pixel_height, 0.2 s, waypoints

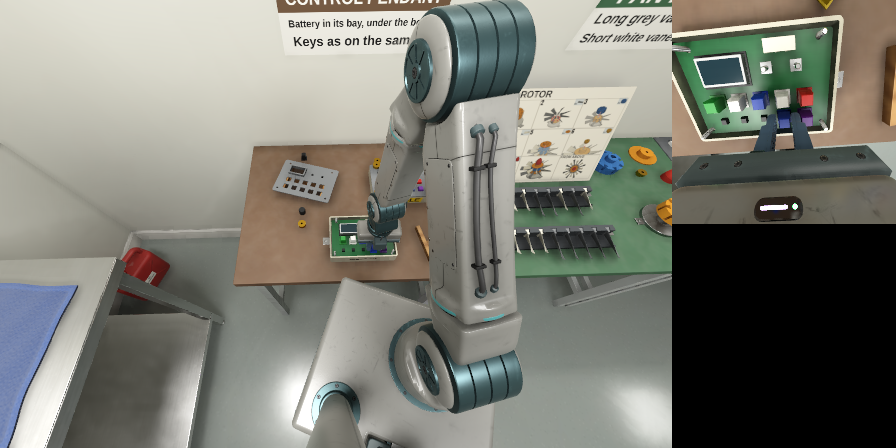R 112 736 320, 0 100 0, 100 0 3, 20. Base. Camera 785, 0 88 47, 100 0 0

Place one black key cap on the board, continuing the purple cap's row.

R375237081500500500500 B500500500
